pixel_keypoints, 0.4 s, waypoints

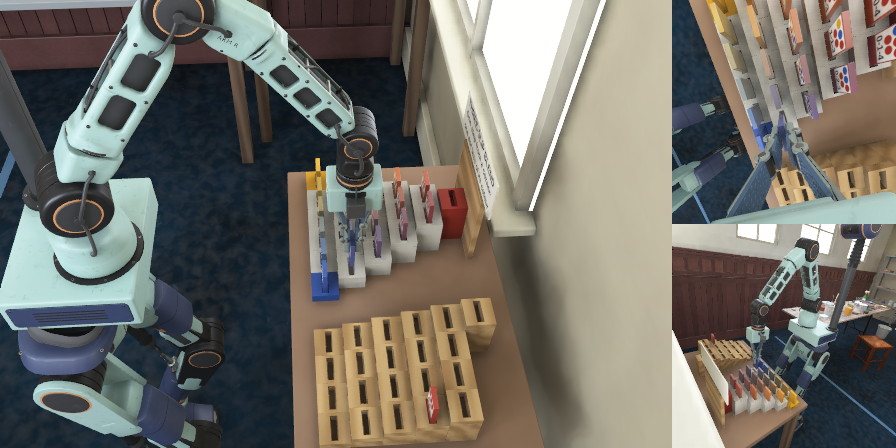R 31 33 1310, -1 63 78, 100 -5 4, 8. Base. Camera 1153, 0 -63 -78

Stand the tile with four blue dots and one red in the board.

R516475514510536513520535512 B500500500
